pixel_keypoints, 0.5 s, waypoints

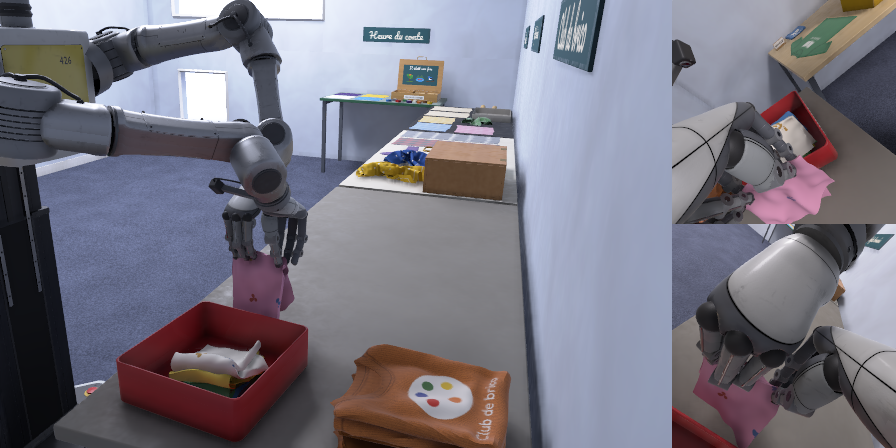R -106 64 1048, -2 94 34, 36 -31 88, 0, tips 17 39 135, 27 52 135, 9 56 136, -12 51 132. L -187 55 1068, -3 95 31, 36 -28 89, 0, tips 17 -42 134, 25 -55 136, 4 -53 135, -11 -51 132. Base. Camera 586, 3 -94 -33

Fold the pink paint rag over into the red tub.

R445460502444550502448544502t504534484i493483491m497489493r500500500 L404453502408537502403541502t503469486i495517492m502510495r500500500 B499477500
